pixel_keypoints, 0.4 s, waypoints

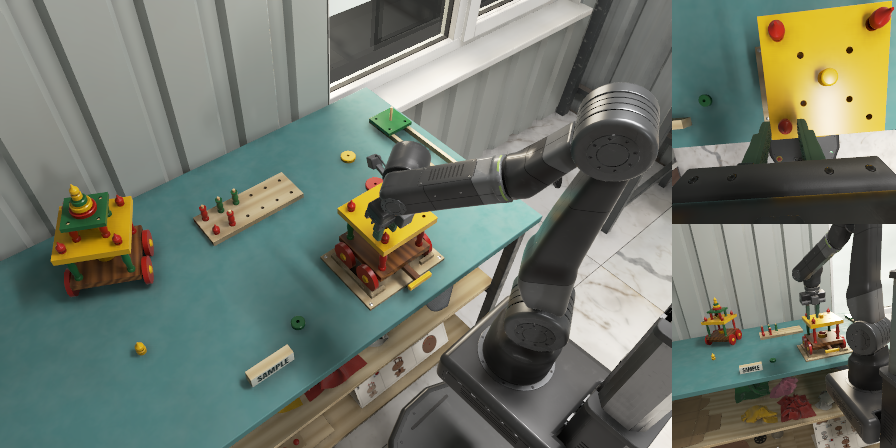R 107 14 1194, -11 53 84, 79 -46 40, 32. Base. Camera 1131, 0 -65 -76

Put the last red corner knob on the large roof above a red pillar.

R526445512509501511528486511 B500500500
